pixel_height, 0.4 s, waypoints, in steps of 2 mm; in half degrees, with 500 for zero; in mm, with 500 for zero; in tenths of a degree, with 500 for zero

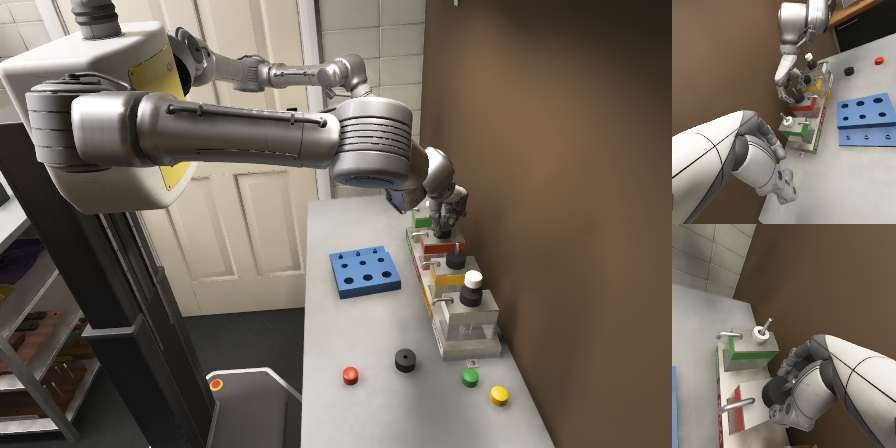R 224 612 850, 0 100 0, 66 0 75, 40, tips 14 23 134, 26 79 135, 7 79 136, -11 44 71. L 82 517 1118, 0 100 -1, -73 1 68, 6, tips 17 -34 123, 18 -67 124, 7 -46 80, -11 -43 71. Base. Camera 1615, -4 57 82, 100 7 0

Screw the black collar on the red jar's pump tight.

R442225502500540500481t501517496i499491498m499491497r500500497 L376147549500500500499t500500500i500500500m500499499r500499500 B500500500
